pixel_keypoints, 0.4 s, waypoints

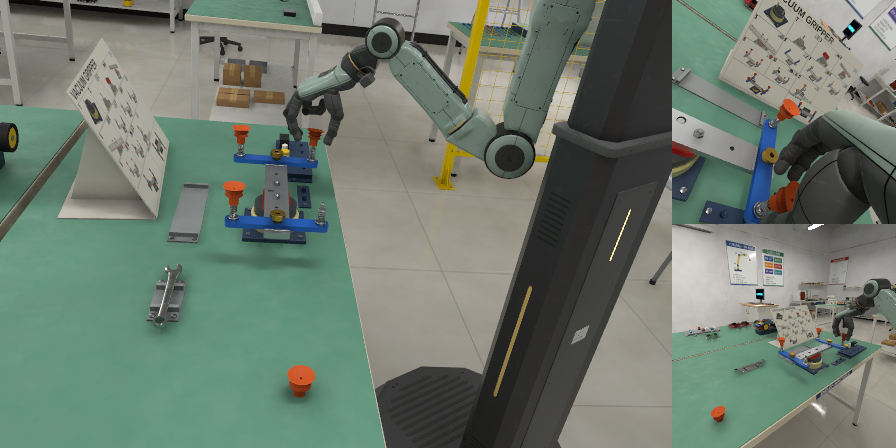R -51 -197 1315, -11 83 55, -97 -21 12, 48, tips 20 23 149, 30 88 150, 8 91 150, -14 48 76. Base. Camera 1432, 11 -87 -48

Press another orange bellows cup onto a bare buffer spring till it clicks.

R481288501493370500461360501t500497500i500505500m500502500r500500503 B500500499
